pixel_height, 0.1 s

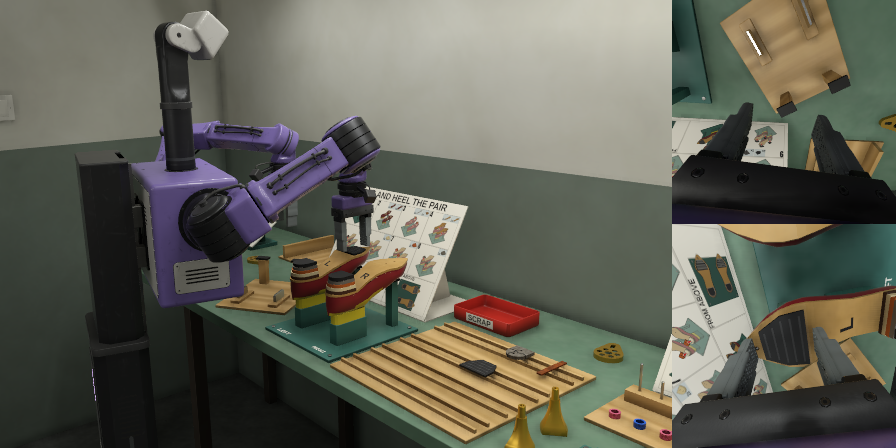R 32 439 1624, 1 100 -1, -79 0 -61, 64. L -148 411 1787, 0 100 0, -52 0 86, 68. Base. Camera 621, -1 23 97, 100 3 0

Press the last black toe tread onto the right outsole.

R359233212500500500503 L284218211 B500500500
